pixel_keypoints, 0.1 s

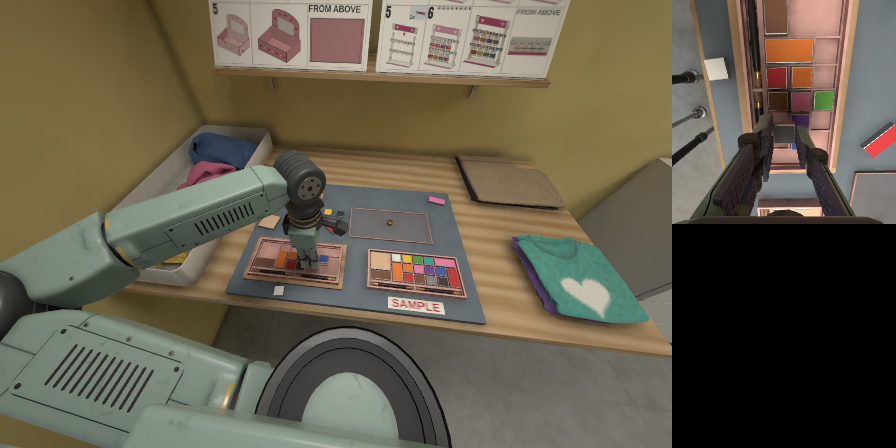R -61 82 557, 0 65 76, 14 -75 64, 23. Base. Camera 1344, 0 -65 -76

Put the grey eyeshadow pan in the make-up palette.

R469507501473558514474548487 B500500500
